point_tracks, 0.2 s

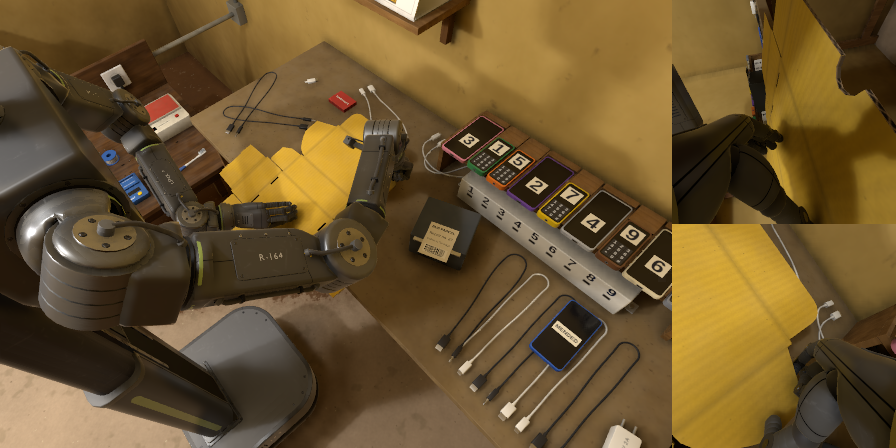R 120 -93 968, -9 73 67, 57 -51 64, 30, tips 13 10 91, 13 69 91, 5 36 62, -8 34 56, -18 33 50. L -145 -32 998, 51 -35 79, -86 -25 44, 81, tips 9 11 103, 17 -89 104, 3 -89 106, -11 -90 102, -24 -88 86. Base. Camera 1668, -9 -54 -84
0: (395.3, 140.1, 0.887)
1: (380.2, 188.8, 0.952)
2: (390.6, 179.3, 0.984)
3: (0.013, 0.010, 0.091)
4: (0.013, 0.069, 0.091)
5: (0.005, 0.036, 0.062)
6: (-0.008, 0.034, 0.056)
7: (-0.018, 0.033, 0.050)
10: (242.5, 227.4, 0.903)
11: (260.0, 205.2, 1.020)
12: (292.7, 214.9, 0.975)
13: (0.009, 0.011, 0.103)
14: (0.017, -0.089, 0.104)
15: (0.003, -0.089, 0.106)
16: (-0.011, -0.090, 0.102)
17: (-0.024, -0.088, 0.086)
base: (0.000, 0.000, 0.000)

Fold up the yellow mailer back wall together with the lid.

0: (389.4, 143.1, 0.879)
1: (374.6, 192.0, 0.944)
2: (385.3, 182.3, 0.976)
4: (0.013, 0.069, 0.092)
10: (245.0, 224.7, 0.900)
11: (260.3, 205.1, 1.020)
12: (293.9, 215.2, 0.980)
13: (0.018, 0.010, 0.104)
14: (0.018, -0.089, 0.104)
15: (0.004, -0.089, 0.106)
